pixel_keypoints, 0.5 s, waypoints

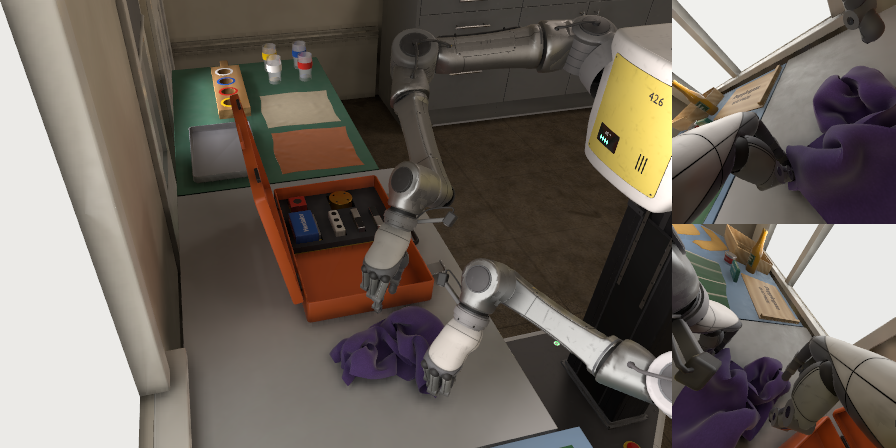R 99 146 1130, -1 79 62, -56 51 -66, 27, tips 14 20 134, 16 81 135, 7 47 81, -11 43 72. L 192 308 1097, 0 79 62, 64 -48 61, 0, tips 17 -41 135, 18 -57 136, 7 -47 80, -11 -44 72. Base. Camera 938, 0 -79 -62

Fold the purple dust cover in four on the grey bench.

R553540500555597502542621498t500500500m500500500r500500500 L604678501601732503593745500t506455475i509543472m500500493r500500495
